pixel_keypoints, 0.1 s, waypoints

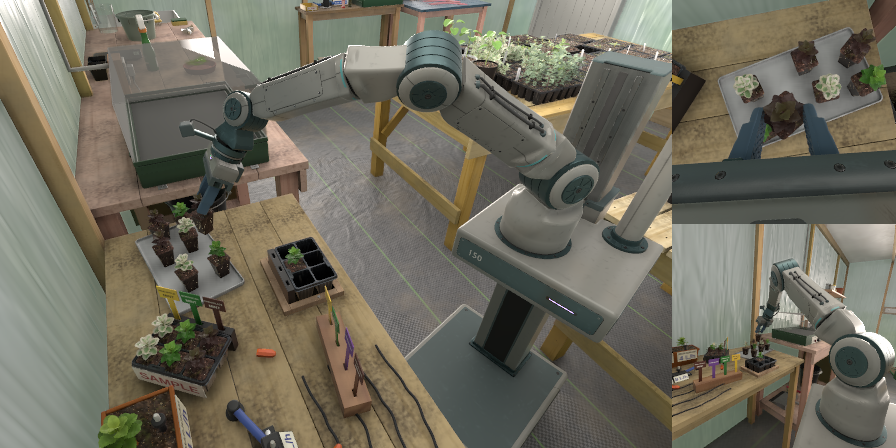R -289 -47 847, -51 77 38, -34 -59 73, 36. Camera 682, 1 -78 -63

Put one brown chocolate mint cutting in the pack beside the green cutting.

R402379497384463490376446481
